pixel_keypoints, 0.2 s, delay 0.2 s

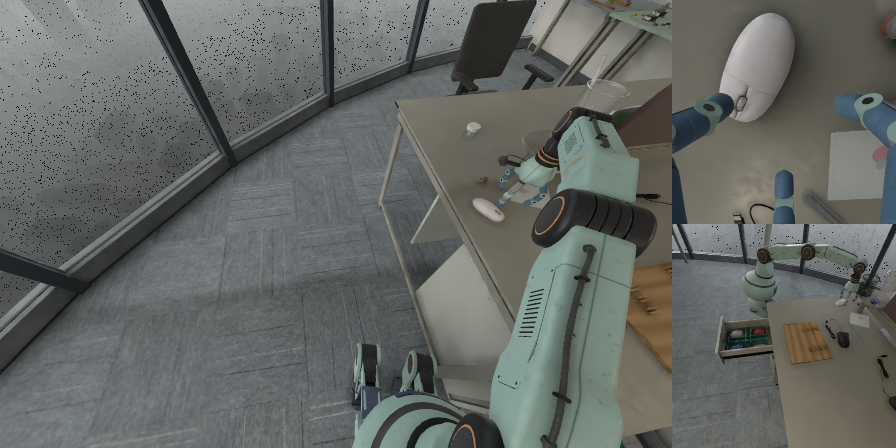R 574 -90 738, -1 55 83, 83 -46 31, 87, tips 0 -52 147, 45 26 147, -45 26 147. Base. Head 9 57. Camera 846, 0 -55 -84

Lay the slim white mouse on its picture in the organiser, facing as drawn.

R685426518649477513669454519t500499500i500500500m500500500 B500500500
